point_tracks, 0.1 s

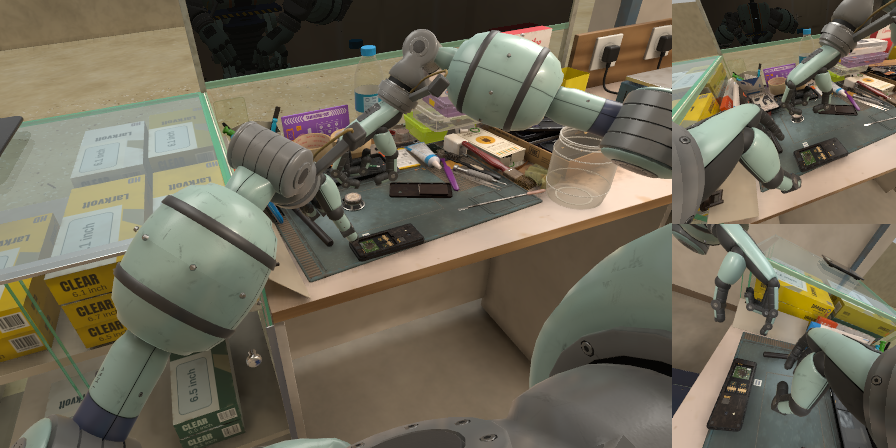R 51 -58 722, 11 90 42, -99 14 -3, 12, tips 17 27 106, 18 65 108, 6 43 74, -10 40 66. L 7 -6 628, 48 61 63, 34 53 -78, 41, tips 15 -8 124, 15 -85 126, 6 -43 74, -10 -41 66. Camera 447, -7 -81 -58
0: (359.4, 113.6, 0.671)
1: (375.7, 186.0, 0.723)
2: (356.3, 188.7, 0.722)
3: (0.017, 0.027, 0.106)
4: (0.018, 0.065, 0.108)
5: (0.006, 0.043, 0.074)
6: (-0.010, 0.040, 0.066)
10: (294.3, 158.9, 0.553)
11: (347.4, 230.0, 0.605)
12: (332.4, 207.8, 0.652)
13: (0.015, -0.008, 0.124)
14: (0.015, -0.085, 0.126)
15: (0.006, -0.043, 0.074)
16: (-0.010, -0.041, 0.066)

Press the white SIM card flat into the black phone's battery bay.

0: (351.7, 131.3, 0.687)
1: (369.2, 200.5, 0.739)
2: (351.4, 204.3, 0.734)
3: (0.017, 0.028, 0.106)
4: (0.018, 0.064, 0.108)
5: (0.006, 0.044, 0.074)
6: (-0.009, 0.040, 0.066)
10: (298.1, 170.0, 0.561)
11: (352.5, 237.3, 0.613)
12: (337.2, 214.5, 0.661)
13: (0.015, -0.008, 0.125)
15: (0.006, -0.044, 0.075)
